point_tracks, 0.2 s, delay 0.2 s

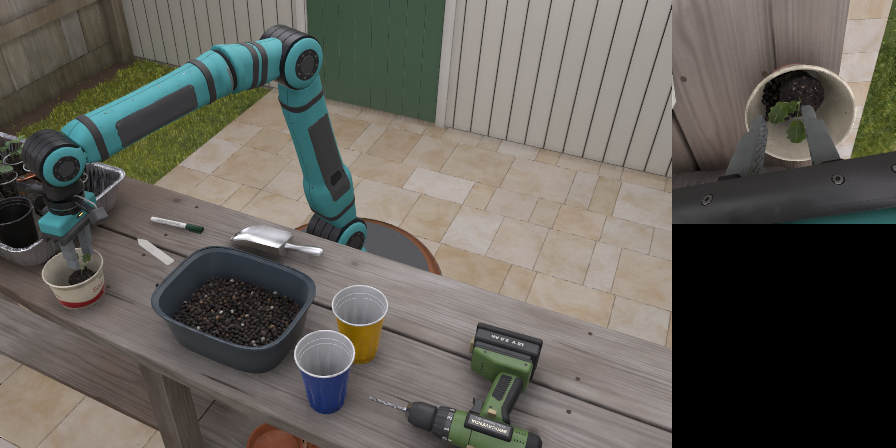R -498 62 1268, -4 79 62, -29 58 -76, 35. Camera 922, -2 -78 -62
0: (65.9, 205.3, 1.194)
1: (87.4, 246.2, 1.289)
2: (70.6, 263.8, 1.246)

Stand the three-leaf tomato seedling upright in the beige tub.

0: (63.8, 204.6, 1.194)
1: (88.0, 242.8, 1.296)
2: (65.7, 266.0, 1.240)
